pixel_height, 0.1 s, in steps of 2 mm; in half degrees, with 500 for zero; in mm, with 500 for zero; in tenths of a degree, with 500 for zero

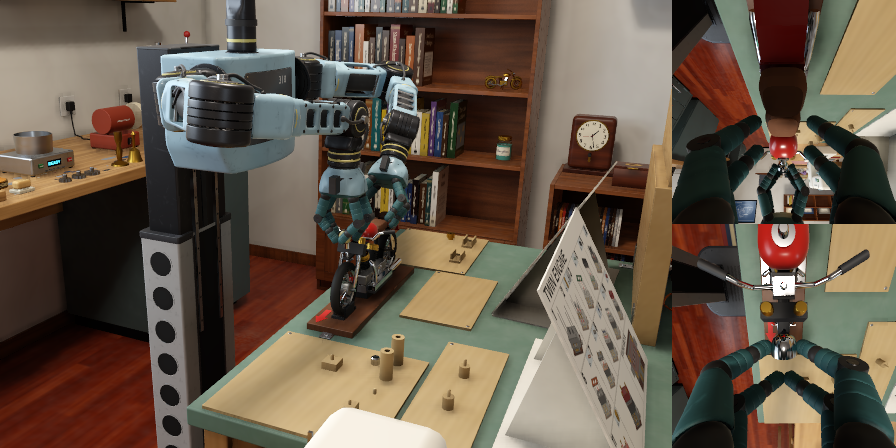R 20 390 1195, 1 100 0, 92 -1 -40, 23, tips 19 -19 131, 19 20 131, -19 7 127, -19 -7 127. L 96 403 1365, -25 79 -56, 91 0 -40, 46, tips 19 31 131, 19 -31 131, -19 -31 131, -19 31 131. Base. Camera 1370, 1 29 96, 100 -2 0

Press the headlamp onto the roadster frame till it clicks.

R342235489500500500485t500509497i500486495m500498499r500501499 L376216484500500500501t500500500i500500500m500500500r500501500 B500500500
